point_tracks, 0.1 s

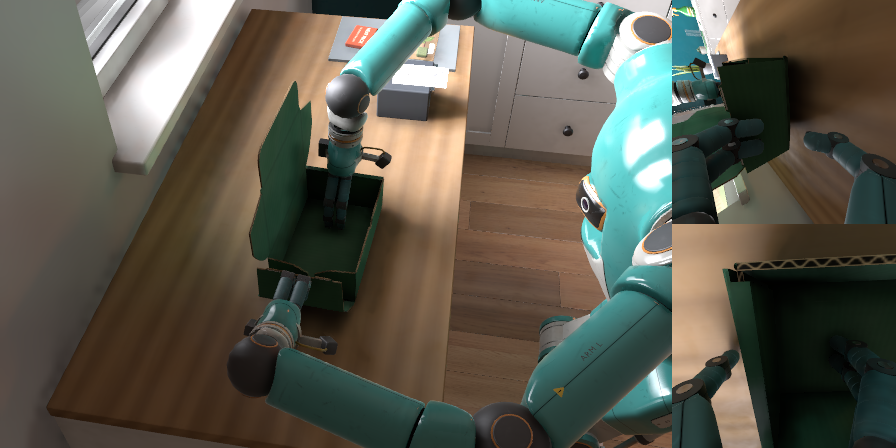R 11 -45 1363, -3 70 71, -23 69 -69, 100, tips 0 -59 146, 12 58 147, -12 59 147. L -66 129 1100, 12 -17 98, -23 95 20, 38, tips 0 28 129, 12 -27 131, -12 -27 131. Base. Camera 951, -1 -71 -71
0: (343.7, 149.2, 1.277)
1: (347.9, 178.1, 1.404)
2: (333.7, 221.0, 1.322)
3: (0.000, -0.059, 0.146)
4: (0.012, 0.058, 0.147)
5: (-0.012, 0.059, 0.147)
10: (275.2, 334.4, 0.983)
11: (286.9, 326.7, 1.106)
12: (295.3, 290.7, 1.094)
13: (0.000, 0.028, 0.129)
14: (0.012, -0.027, 0.131)
15: (-0.012, -0.027, 0.131)
base: (0.000, 0.000, 0.000)

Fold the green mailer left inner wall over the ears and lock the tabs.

0: (343.5, 158.4, 1.285)
1: (348.8, 182.3, 1.415)
2: (334.2, 228.1, 1.337)
4: (0.012, 0.060, 0.148)
5: (-0.012, 0.058, 0.147)
10: (281.0, 330.8, 1.022)
11: (292.1, 322.5, 1.145)
12: (300.0, 287.9, 1.133)
15: (-0.012, -0.028, 0.131)
